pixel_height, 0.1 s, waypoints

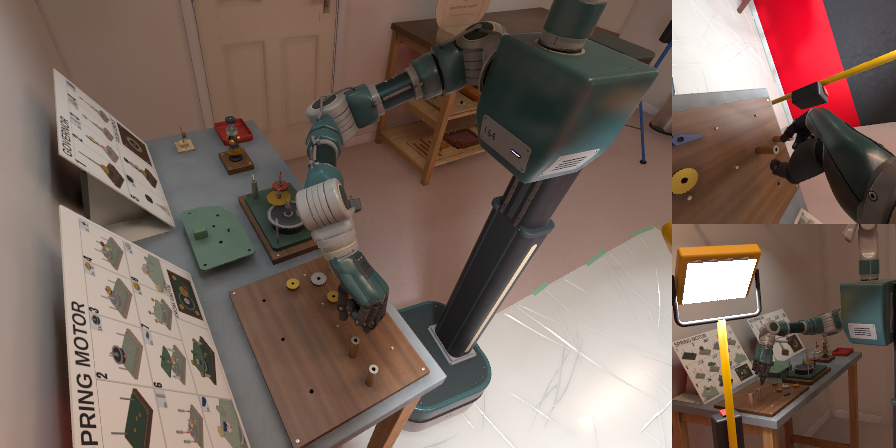R 75 582 357, -15 95 -28, 88 0 -48, 18, tips 15 24 125, 16 70 126, 6 44 74, -10 40 66, -22 39 59. Base. Camera 671, 5 70 72, 100 -7 0

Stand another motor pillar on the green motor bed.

R357329075499506501501t501500500i500500500m500499500l500500500 B500500500
